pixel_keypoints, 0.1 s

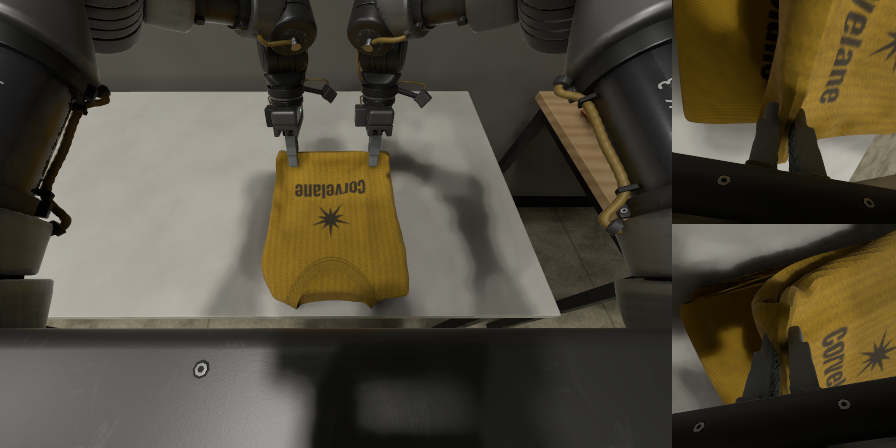R 84 -148 590, 0 77 64, 1 64 -77, 9. L -95 -147 591, 0 77 64, 0 64 -77, 10. Base. Head 0 60. Camera 562, 0 -50 -87

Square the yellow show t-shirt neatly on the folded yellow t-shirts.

R540320536534397526535404535 L453319536458404535459398525 B500500500
